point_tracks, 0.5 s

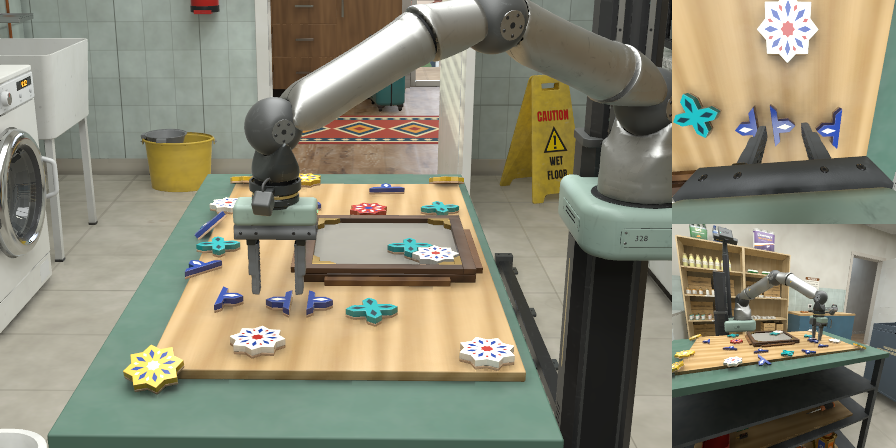R -81 84 1295, 1 95 31, -100 0 3, 49. Camera 529, -1 -95 -31
0: (274.6, 200.7, 1.257)
1: (301.5, 283.5, 1.294)
2: (252.3, 283.2, 1.296)

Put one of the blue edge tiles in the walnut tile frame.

0: (275.0, 210.6, 1.261)
1: (301.7, 292.8, 1.298)
2: (252.7, 292.3, 1.300)
